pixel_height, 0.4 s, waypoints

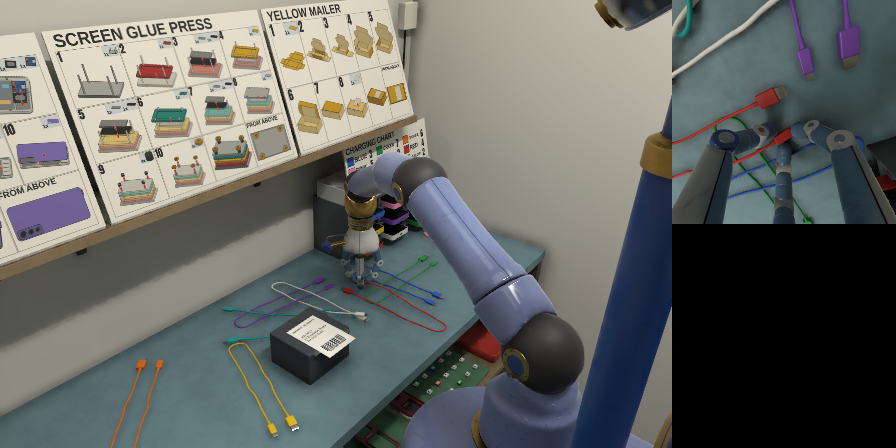R 63 744 1172, 3 100 -3, 12 3 99, 20, tips 0 -18 147, 15 9 146, -16 9 147. Base. Camera 759, 0 45 89, 100 0 0

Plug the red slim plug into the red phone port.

R360280012500500500501t500500500i500500500m500500500 B500500500
